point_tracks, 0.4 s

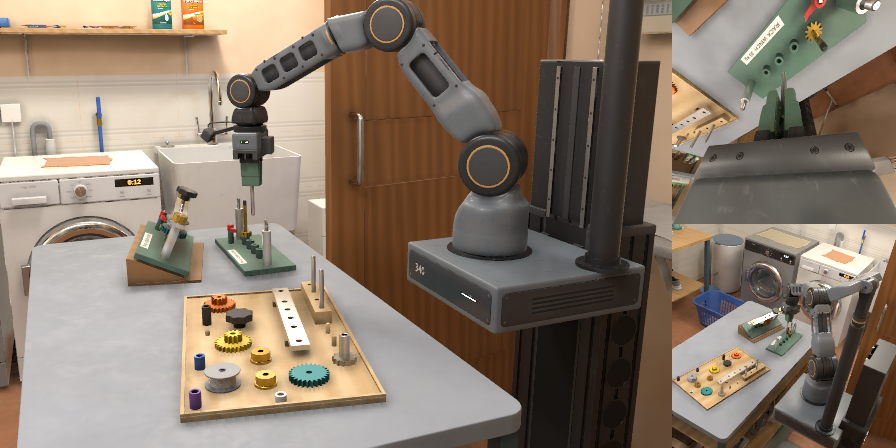R -180 -95 1478, 1 97 24, 14 -23 96, 7. Base. Camera 439, 0 -97 -24
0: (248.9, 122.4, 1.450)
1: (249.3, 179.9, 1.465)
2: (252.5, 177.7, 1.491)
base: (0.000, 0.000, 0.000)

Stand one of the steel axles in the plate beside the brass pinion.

0: (245.8, 145.4, 1.483)
1: (246.4, 201.0, 1.503)
2: (248.7, 199.1, 1.522)
